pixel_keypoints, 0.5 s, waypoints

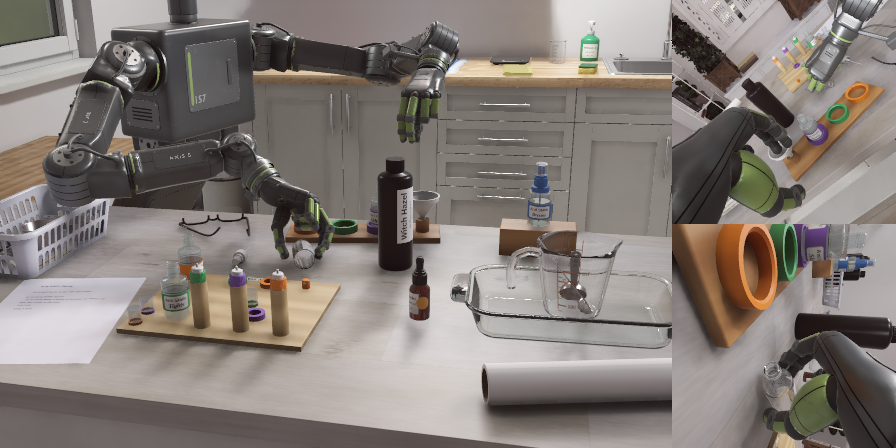R -60 47 1381, 8 89 -45, 100 -6 5, 43, tips 15 18 124, 24 76 126, 6 76 126, -10 40 66, -21 39 60. L 152 -176 1568, -5 99 14, 37 -11 92, 46, tips 15 -16 124, 24 -77 125, 6 -77 125, -10 -41 66, -21 -39 60. Base. Camera 512, -3 -95 -32

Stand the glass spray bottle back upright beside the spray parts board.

R460449499454539500475537499t500507500i500487500m500489500r500500500l500500500 Lt500499500i500500500m501500500r500500500l500501500 B500500500
